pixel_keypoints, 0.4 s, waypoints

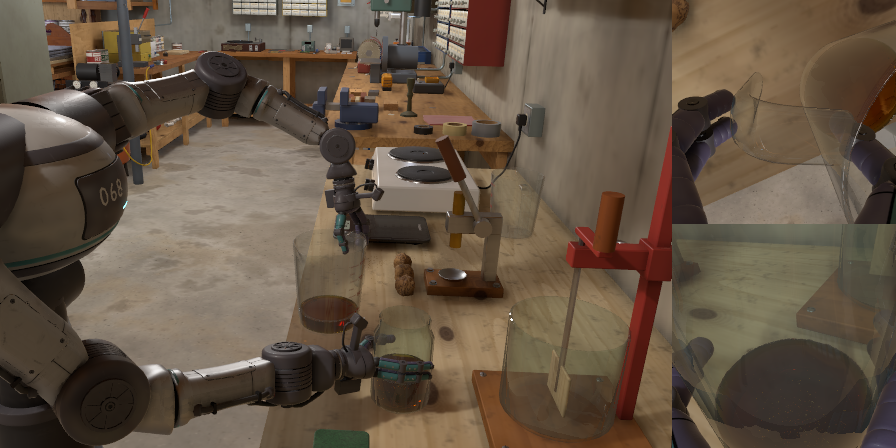R 92 173 820, 88 -4 47, 45 31 -84, 76, tips 0 -41 96, 8 47 97, -8 46 97. L 30 35 1063, 16 98 15, -53 21 -82, 45, tips 0 28 96, 8 -28 96, -8 -28 96. Camera 508, 2 -94 -34

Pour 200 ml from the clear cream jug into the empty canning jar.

R488710500548664504590720496t500488499i500502500m500504499 L506427500503538489530519511t500516500i500485500m500485500
